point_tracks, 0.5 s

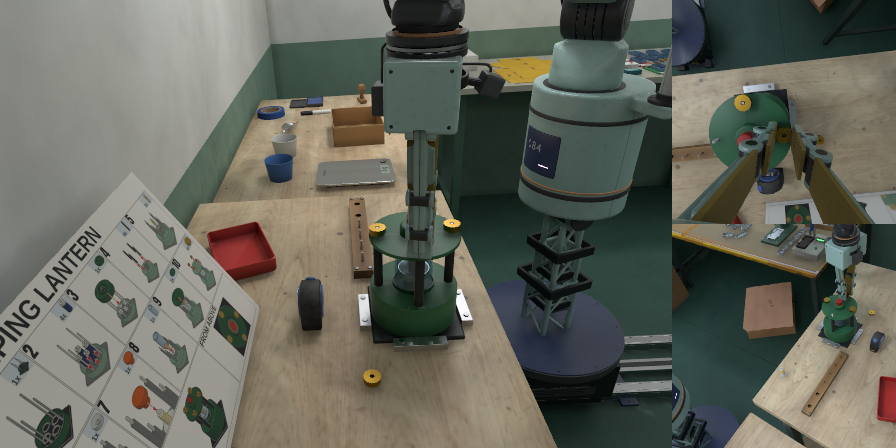R 116 16 655, 6 87 49, -24 49 -84, 24. Base. Camera 525, -6 -87 -49
0: (422.3, 151.5, 0.596)
1: (421.4, 226.4, 0.673)
2: (418.4, 242.9, 0.637)
base: (0.000, 0.000, 0.000)

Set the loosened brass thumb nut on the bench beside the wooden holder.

0: (422.3, 150.0, 0.595)
1: (415.8, 225.7, 0.672)
2: (424.3, 241.0, 0.636)
